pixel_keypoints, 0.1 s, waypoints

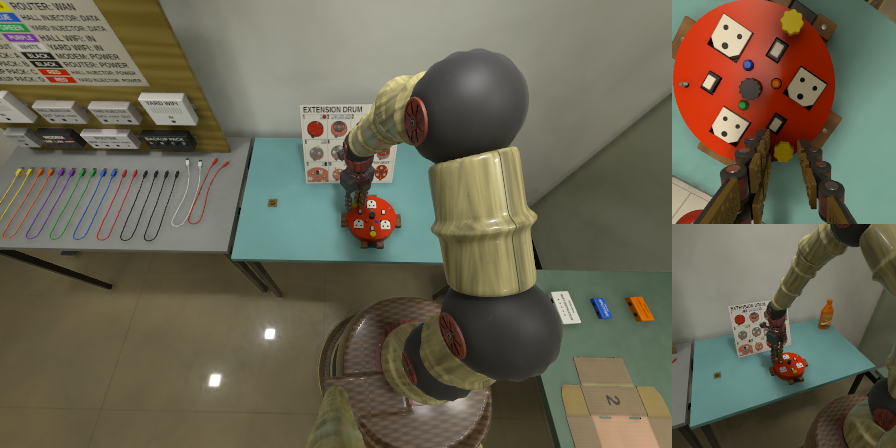R 62 -69 926, 1 45 89, -83 51 -25, 28. Base. Camera 856, 0 -45 -89

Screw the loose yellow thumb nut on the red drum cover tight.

R519437501519459506516477496 B500501500
